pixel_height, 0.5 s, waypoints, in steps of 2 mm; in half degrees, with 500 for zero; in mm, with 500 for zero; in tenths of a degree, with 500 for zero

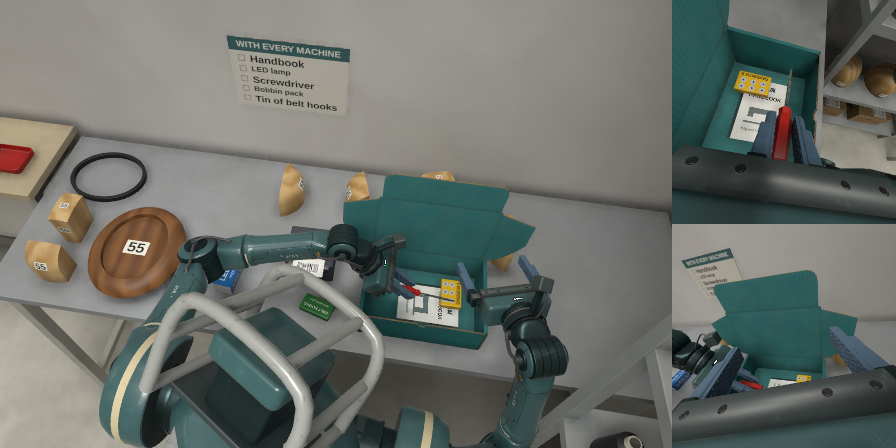R 306 821 500, -12 27 95, 99 -1 13, 110. L 177 1007 554, 71 69 -12, -16 -1 -99, 21. Base. Camera 1964, 1 81 59, 100 -2 0

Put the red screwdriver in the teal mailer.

R491265572499499501500 L426288477500500501496 B500500500
